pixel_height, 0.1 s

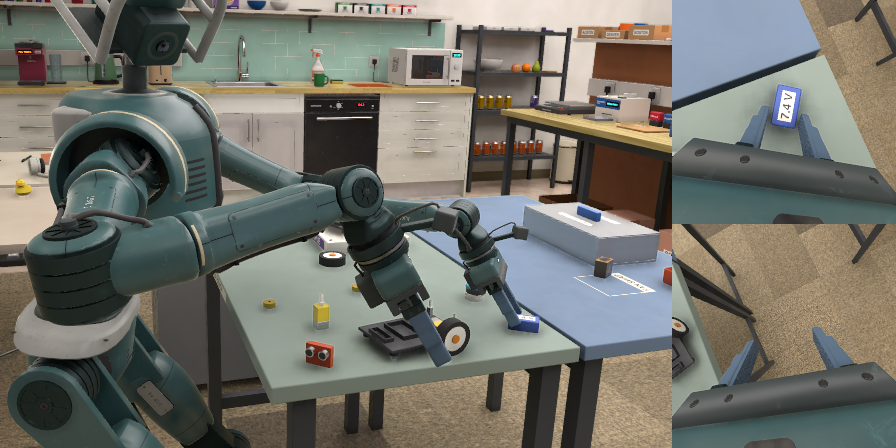R 126 359 784, 51 86 3, 7 0 -100, 76. L 349 509 1230, 52 84 -16, -29 0 -96, 41. Base. Camera 535, 1 27 96, 100 -3 0

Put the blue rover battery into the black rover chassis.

R431337176 L513313026500500500484 B500500500
